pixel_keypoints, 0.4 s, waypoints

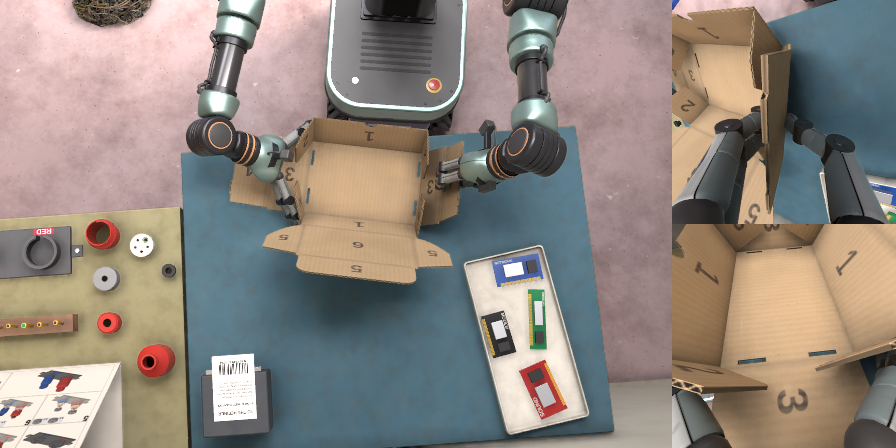R -43 -97 1319, 76 24 60, -19 97 -16, 126, tips 0 -102 125, 12 106 126, -12 102 129. L 210 -78 1241, -42 16 89, 90 17 40, 0, tips 0 7 144, 12 -7 146, -12 -7 146. Base. Camera 2161, 0 -15 -99

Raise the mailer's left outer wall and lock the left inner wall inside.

R428397498485371497470477497t500517514i500497503m500483511 L650415502614439502605436502t500472482i500522488m500525485 B500500500
